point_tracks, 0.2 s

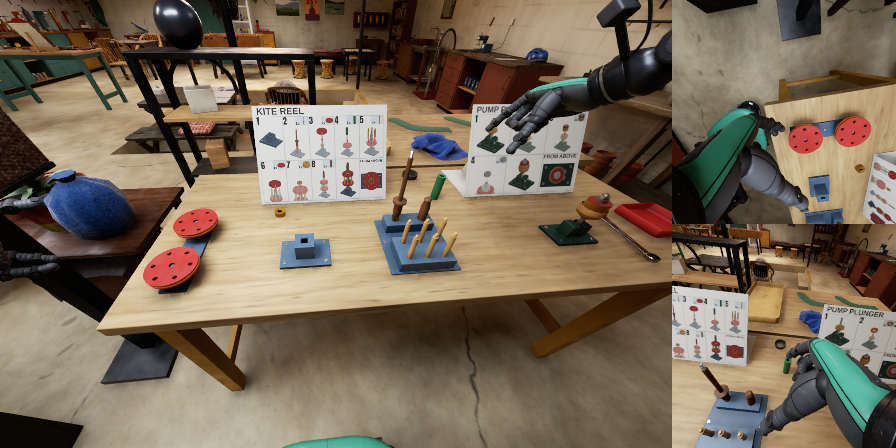R 345 -184 468, -52 58 63, 14 -67 73, 70, tips 15 -12 123, 15 103 124, 6 44 75, -9 40 66, -21 39 60. L -467 19 352, 74 -4 68, 35 -83 -43, 96, tips 15 12 123, 23 -104 125, 6 -106 125, -10 -40 66, -21 -39 60. Base. Head -5 32. Camera 1247, 2 -73 -68
0: (567.2, 78.4, 0.392)
1: (509.2, 144.0, 0.435)
2: (491.9, 127.2, 0.501)
3: (0.015, -0.012, 0.123)
4: (0.015, 0.103, 0.124)
5: (0.006, 0.044, 0.075)
6: (-0.009, 0.040, 0.066)
7: (-0.021, 0.039, 0.060)
10: (-123.9, 242.5, 0.271)
11: (29.3, 203.0, 0.327)
12: (45.6, 262.9, 0.377)
13: (0.015, 0.012, 0.123)
14: (0.023, -0.104, 0.125)
15: (0.006, -0.106, 0.125)
16: (-0.010, -0.040, 0.066)
17: (-0.021, -0.039, 0.060)
base: (0.000, 0.000, 0.000)
head: (-0.087, 0.560)

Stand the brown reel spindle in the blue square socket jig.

0: (547.0, 91.7, 0.408)
1: (491.4, 151.8, 0.457)
2: (479.4, 137.7, 0.511)
3: (0.015, -0.001, 0.124)
4: (0.015, 0.087, 0.125)
5: (0.006, 0.043, 0.075)
6: (-0.010, 0.040, 0.066)
10: (-88.5, 255.4, 0.291)
11: (51.1, 220.7, 0.351)
12: (62.1, 267.9, 0.394)
13: (0.015, 0.000, 0.124)
14: (0.024, -0.090, 0.126)
15: (0.006, -0.094, 0.125)
base: (0.000, 0.000, 0.001)
head: (-0.084, 0.558)
